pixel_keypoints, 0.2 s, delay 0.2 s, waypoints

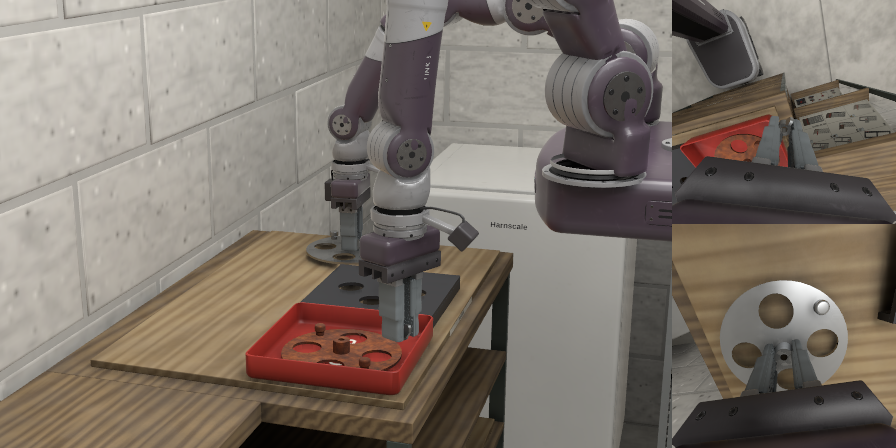R 29 32 1937, 2 96 27, -29 26 -92, 24. L 79 127 1293, 2 96 27, -72 20 -66, 16. Base. Camera 601, -1 -96 -27

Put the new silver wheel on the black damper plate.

R514407495516500490514504501 L564513500558655503569649495 B500500500
